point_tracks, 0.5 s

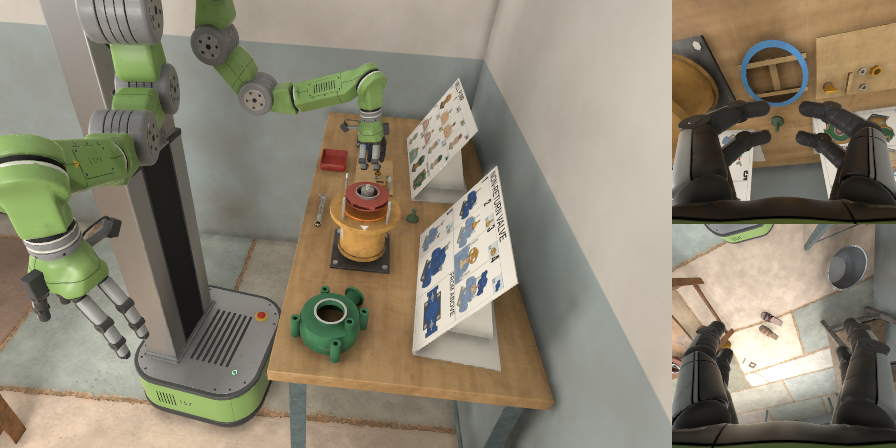R -353 143 649, -5 78 62, 92 28 -28, 126, tips 18 -74 147, 18 74 147, -18 74 147, -18 -74 147. L 113 -172 1327, 11 81 58, 29 -58 76, 28, tips 19 22 131, 18 -22 130, -18 -22 131, -18 22 130. Base. Camera 836, 5 -78 -62
0: (63.7, 261.3, 0.574)
1: (53.4, 304.8, 0.669)
2: (130.8, 339.4, 0.629)
3: (0.018, -0.074, 0.147)
4: (0.018, 0.074, 0.147)
5: (-0.018, 0.074, 0.147)
6: (-0.018, -0.074, 0.147)
10: (370.7, 127.2, 1.257)
11: (374.9, 161.1, 1.345)
12: (371.3, 168.9, 1.309)
13: (0.019, 0.022, 0.131)
14: (0.018, -0.022, 0.130)
15: (-0.018, -0.022, 0.131)
16: (-0.018, 0.022, 0.130)
base: (0.000, 0.000, 0.000)

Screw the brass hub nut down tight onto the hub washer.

0: (63.5, 261.5, 0.574)
1: (53.3, 305.0, 0.669)
2: (130.6, 339.6, 0.628)
10: (372.0, 130.6, 1.323)
11: (367.9, 159.4, 1.423)
12: (379.0, 165.7, 1.396)
14: (0.018, -0.022, 0.131)
